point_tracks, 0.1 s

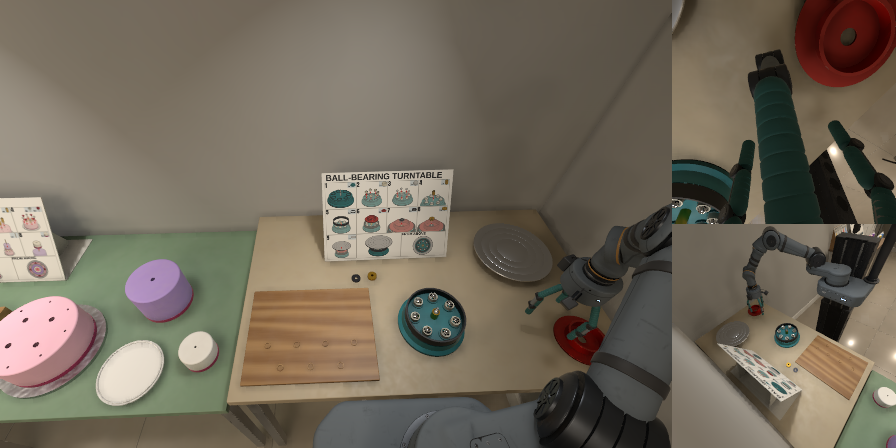R 587 248 851, -1 68 73, 98 15 -13, 108. Base. Camera 878, 0 -68 -73
0: (577.3, 291.3, 0.763)
1: (526.9, 310.0, 0.859)
2: (577.1, 318.8, 0.843)
base: (0.000, 0.000, 0.000)

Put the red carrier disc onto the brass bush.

0: (598.9, 297.1, 0.758)
1: (546.0, 315.4, 0.854)
2: (597.2, 324.2, 0.838)
